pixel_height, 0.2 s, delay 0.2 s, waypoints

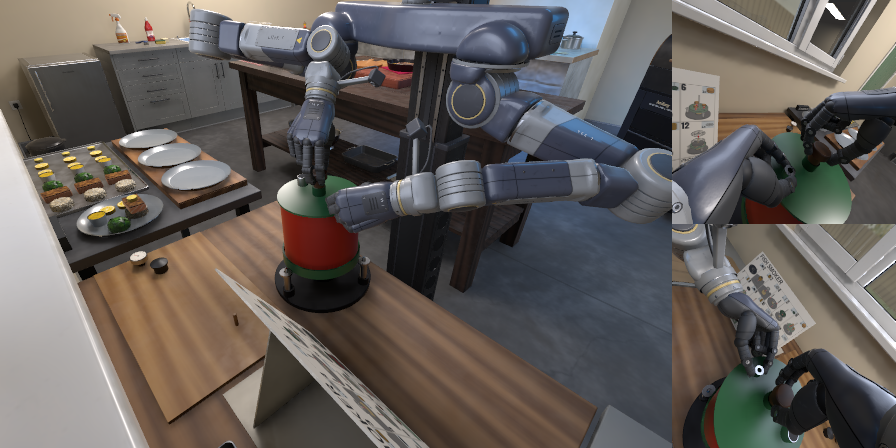R -32 306 628, 0 100 0, -29 0 -96, 26, tips 14 25 124, 24 64 125, 7 67 125, -10 40 61, -21 40 55. L 2 339 582, -39 50 77, 89 0 45, 5, tips 16 -31 124, 16 -57 126, 7 -45 63, -10 -43 56, -22 -42 51. Base. Camera 582, 0 56 83, 100 0 0

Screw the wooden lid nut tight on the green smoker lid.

R319174276500530500484t506535486i498486496m499483493r500501496l500501497 L336200241500501499495t500485496i502515494m500501500r500500501l500500500 B499499500
